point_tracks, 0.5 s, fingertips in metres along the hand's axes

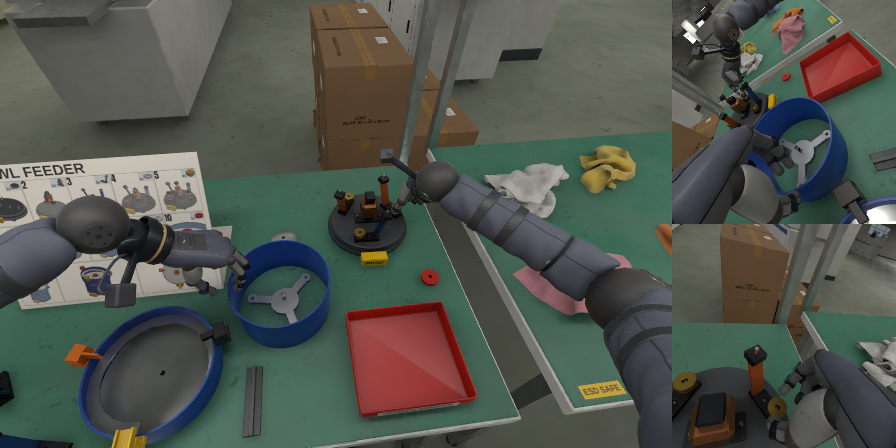R 155 -52 767, -30 51 80, 46 -66 60, 16, tips 16 25 123, 16 68 124, 6 43 73, -10 40 66, -21 39 59. L -199 110 550, 0 67 74, -92 30 -27, 26, tips 15 -26 124, 24 -67 125, 6 -67 125, -10 -40 66, -21 -39 60. Base. Head -6 48. Camera 1438, 0 -67 -74
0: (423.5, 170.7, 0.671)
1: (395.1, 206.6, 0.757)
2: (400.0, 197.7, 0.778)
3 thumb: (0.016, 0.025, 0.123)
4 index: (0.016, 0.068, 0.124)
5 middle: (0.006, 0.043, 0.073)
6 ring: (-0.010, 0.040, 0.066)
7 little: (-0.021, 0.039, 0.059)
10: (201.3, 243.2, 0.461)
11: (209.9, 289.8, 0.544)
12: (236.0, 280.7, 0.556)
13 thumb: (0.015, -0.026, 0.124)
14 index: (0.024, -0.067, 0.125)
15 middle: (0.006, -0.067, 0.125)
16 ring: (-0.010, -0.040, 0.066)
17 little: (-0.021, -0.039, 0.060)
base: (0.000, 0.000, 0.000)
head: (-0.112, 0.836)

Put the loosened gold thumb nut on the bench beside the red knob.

0: (422.3, 175.2, 0.681)
1: (394.0, 211.1, 0.764)
2: (399.7, 200.7, 0.789)
3 thumb: (0.015, 0.023, 0.124)
4 index: (0.015, 0.071, 0.125)
5 middle: (0.006, 0.044, 0.074)
6 ring: (-0.010, 0.040, 0.065)
7 little: (-0.021, 0.039, 0.060)
10: (201.4, 243.1, 0.461)
11: (210.0, 289.7, 0.544)
12: (236.0, 280.7, 0.556)
15 middle: (0.005, -0.067, 0.125)
17 little: (-0.021, -0.039, 0.059)
head: (-0.113, 0.838)
